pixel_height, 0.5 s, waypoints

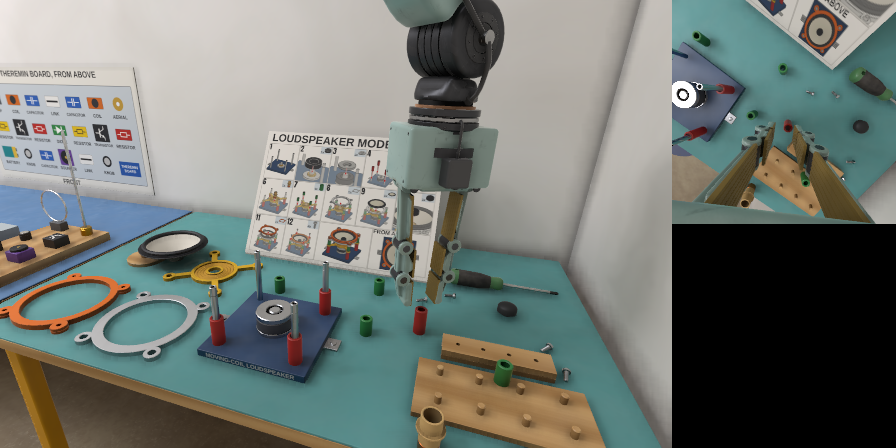R 135 287 489, -2 100 -1, 98 3 20, 36. Camera 375, 1 36 93, 100 -2 0

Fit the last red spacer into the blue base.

R423285086502497497500
